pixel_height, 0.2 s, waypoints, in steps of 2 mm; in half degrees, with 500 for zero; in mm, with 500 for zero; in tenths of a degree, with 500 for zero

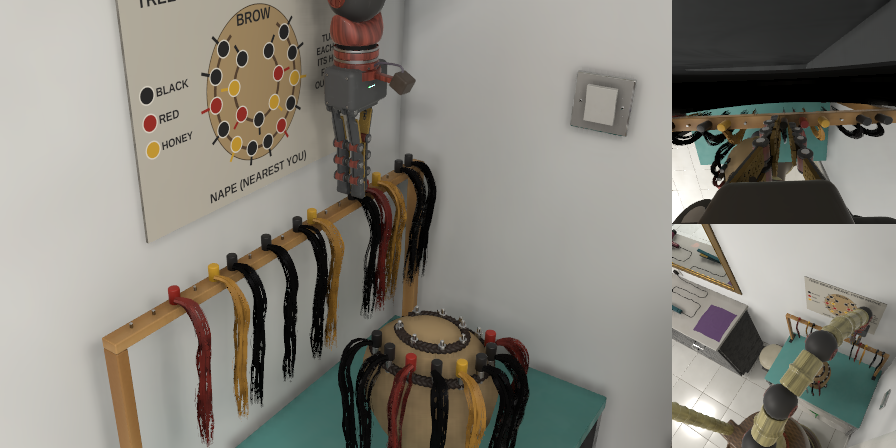R 29 461 1061, 1 100 0, 59 0 81, 12. Base. Camera 1543, 0 45 89, 100 0 0

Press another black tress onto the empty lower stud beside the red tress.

R354179541500500500488 B500499500
